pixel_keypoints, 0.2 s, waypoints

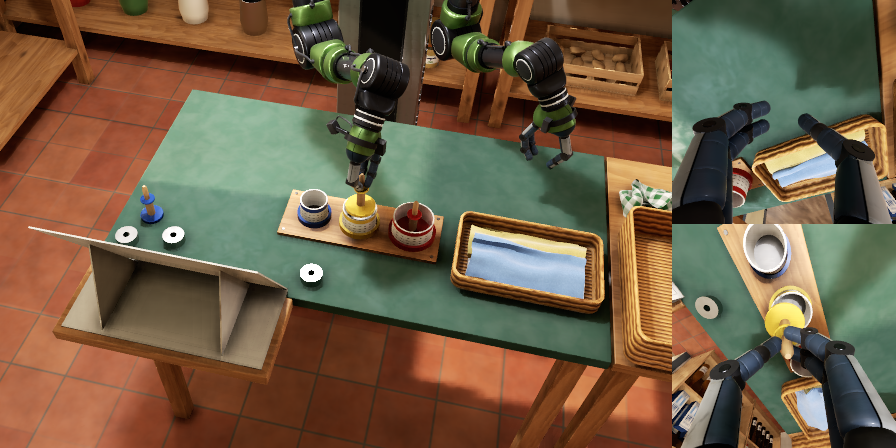R 53 -88 1416, -2 65 76, 50 -66 56, 1, tips 0 -10 145, 12 8 147, -12 7 146. L 461 -150 1523, -1 65 76, 73 53 -44, 31, tips 0 25 145, 12 -23 146, -12 -23 147. Base. Camera 1187, 1 -65 -76

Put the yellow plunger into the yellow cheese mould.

R527371509523437510525431507t500503499i500497498m500498499 L717338500714408499692390501t500500500i500500500m500500500 B500500500
